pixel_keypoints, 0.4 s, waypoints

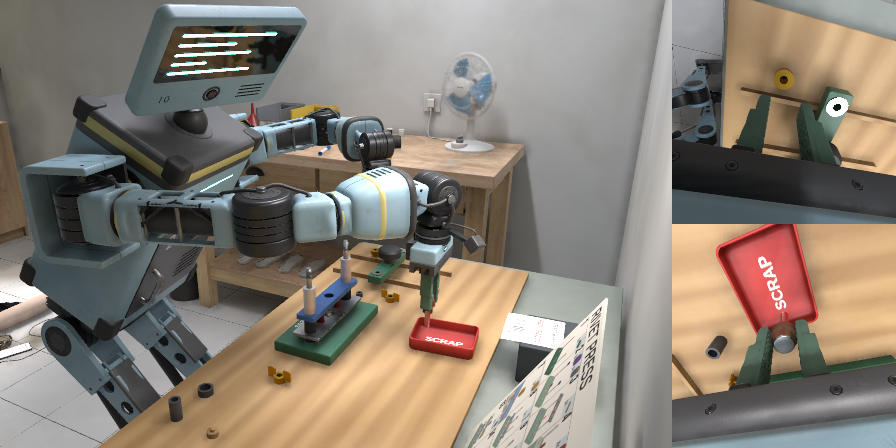R 175 141 1054, 0 94 34, -45 30 -84, 25. L 102 3 1444, 1 94 34, 89 14 -43, 29. Base. Camera 1390, -1 -94 -33

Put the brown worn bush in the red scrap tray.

R598550512598629509592643514 L539433500
